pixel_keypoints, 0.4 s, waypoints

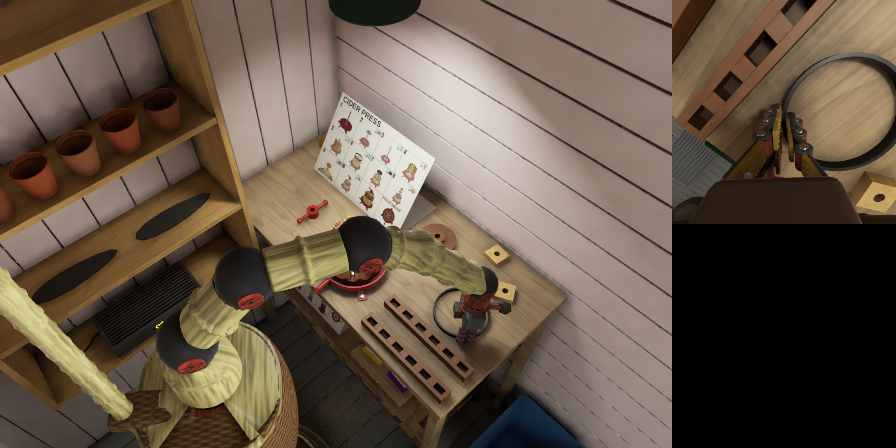R 359 312 1534, 4 61 79, 4 -79 61, 4. Base. Camera 1442, -5 -61 -79

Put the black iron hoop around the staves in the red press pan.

R640586412633627420632619417
